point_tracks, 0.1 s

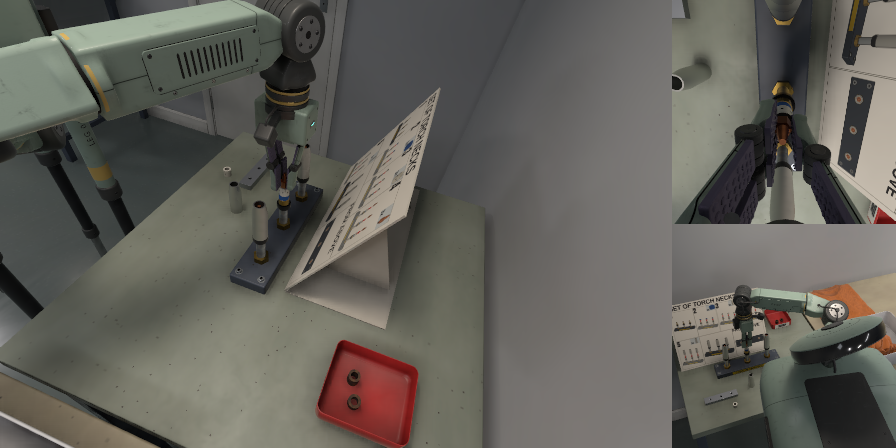R -91 -82 592, -13 69 71, 94 32 -13, 11. Base. Camera 526, 14 -69 -71
0: (285.9, 115.9, 0.506)
1: (276.4, 174.6, 0.594)
2: (292.2, 179.8, 0.590)
base: (0.000, 0.000, 0.000)

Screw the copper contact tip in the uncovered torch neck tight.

0: (285.7, 115.5, 0.507)
1: (278.5, 175.2, 0.594)
2: (288.7, 178.5, 0.591)
